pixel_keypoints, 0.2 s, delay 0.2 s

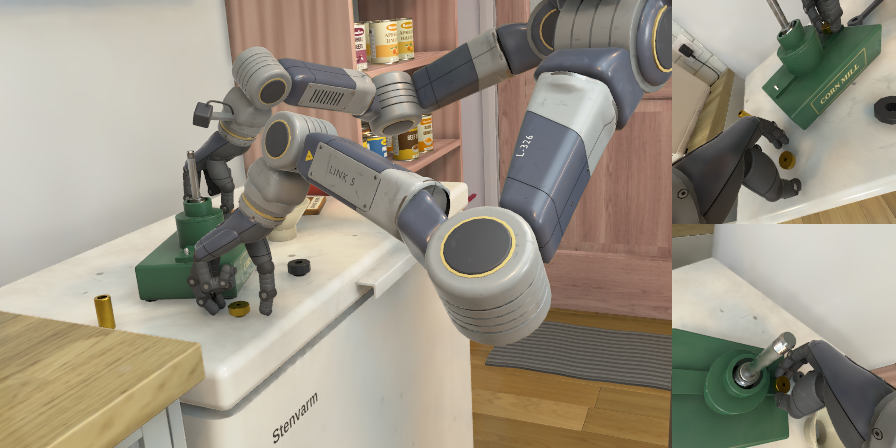R -191 -12 1131, 9 96 26, -84 -7 54, 18, tips 10 30 124, 24 61 124, 6 66 126, -10 40 60, -21 40 54. L -124 102 931, 9 96 27, 94 1 -35, 55, tips 15 -12 125, 23 -81 125, 6 -82 125, -10 -40 66, -21 -39 60. Base. Camera 1208, -8 -96 -27

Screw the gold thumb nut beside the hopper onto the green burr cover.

R368372500382487504375485499t512514496i498496499m499486494r500502497l500501497 L392482500432619499376614501t500500500i500500500m500500500r500500500l500500500 B500500500
